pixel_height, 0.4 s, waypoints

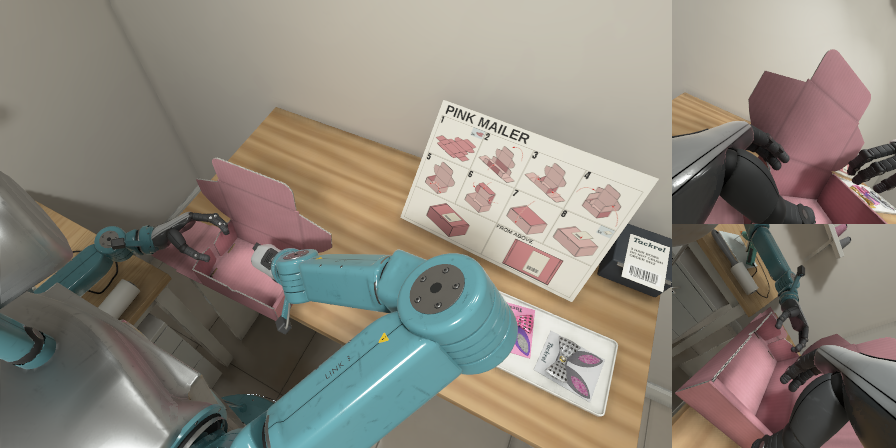R -150 753 387, 15 94 30, -83 -5 56, 72, tips 15 3 124, 21 90 126, 4 90 125. L -321 787 477, 87 20 -44, -47 15 -87, 59, tips 17 -10 125, 21 -84 126, 5 -84 125. Base. Camera 873, -5 83 55, 100 6 0

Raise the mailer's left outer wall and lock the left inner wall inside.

R275267122494546523501t500500500i500501500m500500500 L213242085500500500501t498502500i500500500m499500500 B500500500
